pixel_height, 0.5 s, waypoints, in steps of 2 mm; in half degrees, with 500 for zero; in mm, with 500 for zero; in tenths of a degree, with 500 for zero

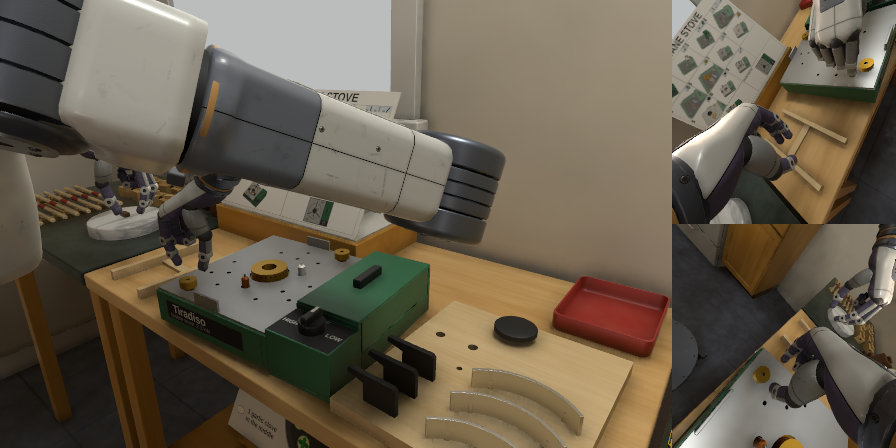R -241 301 680, 0 100 0, -91 0 42, 21, tips 15 21 124, 15 72 125, 6 43 74, -10 40 66, -21 39 60. L -389 254 826, 0 100 0, -96 0 -27, 24, tips 15 -27 124, 24 -67 126, 6 -67 125, -10 -41 66, -21 -39 59. Base. Camera 1186, -1 34 94, 100 3 0

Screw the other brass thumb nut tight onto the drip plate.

R188257445499434499499t500500500i500500499m500500500r500500500l500500500 L128206466500500500501t500500500i500500500m500500500r500500500l500500500 B500500500
